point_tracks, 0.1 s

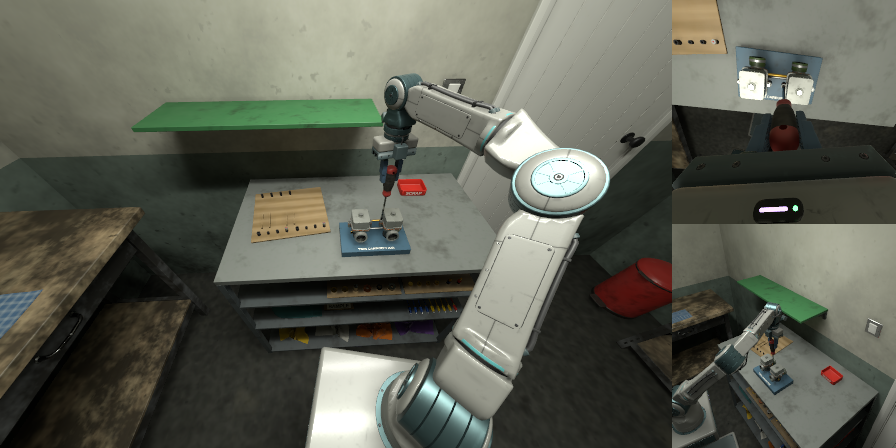R 159 -140 670, 1 73 68, 97 -19 18, 31. Camera 672, 0 -69 -72
0: (394.9, 136.2, 0.588)
1: (380.2, 177.4, 0.665)
2: (396.0, 174.9, 0.674)

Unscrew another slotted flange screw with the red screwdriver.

0: (395.6, 133.8, 0.585)
1: (382.2, 175.5, 0.662)
2: (395.4, 173.4, 0.670)
